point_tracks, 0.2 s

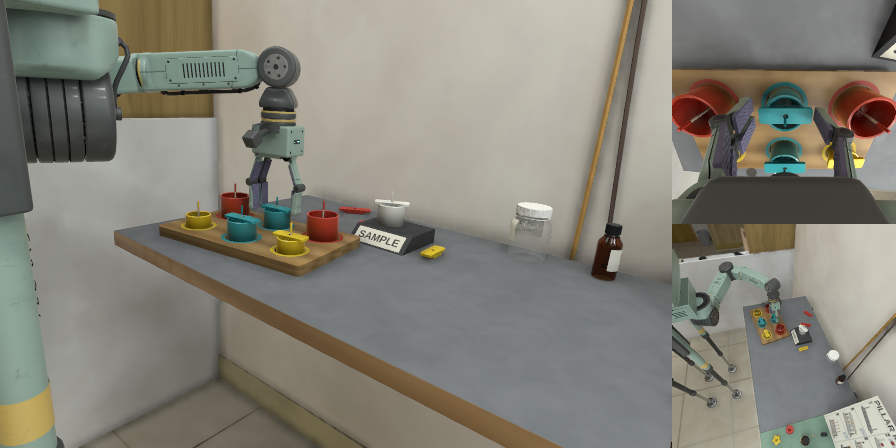R -113 -39 887, -5 96 27, 85 19 -49, 77. Base. Camera 273, 6 -96 -27
0: (277.1, 138.9, 0.854)
1: (256.3, 198.4, 0.911)
2: (296.4, 206.8, 0.864)
base: (0.000, 0.000, 0.000)

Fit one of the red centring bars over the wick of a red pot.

0: (277.1, 132.8, 0.851)
1: (256.4, 192.9, 0.908)
2: (296.6, 201.0, 0.861)
